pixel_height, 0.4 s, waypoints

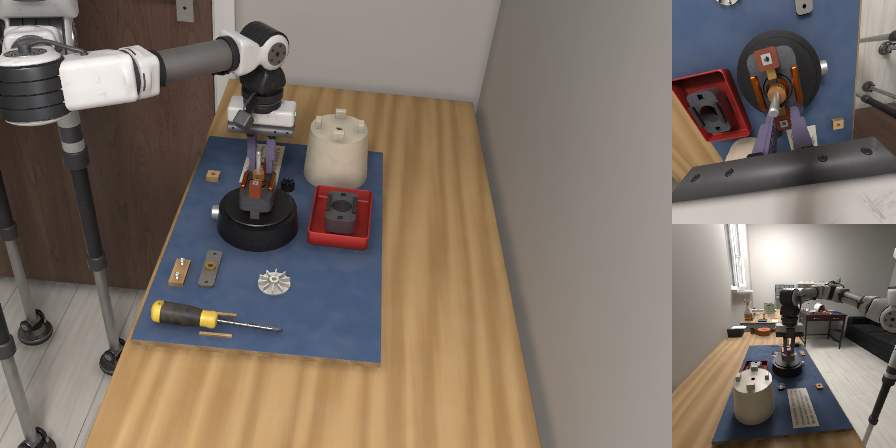R -79 702 1061, 0 100 0, -100 0 5, 19. Base. Camera 827, 5 61 79, 100 -8 0

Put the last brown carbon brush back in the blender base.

R260163125500501500513 B500500500
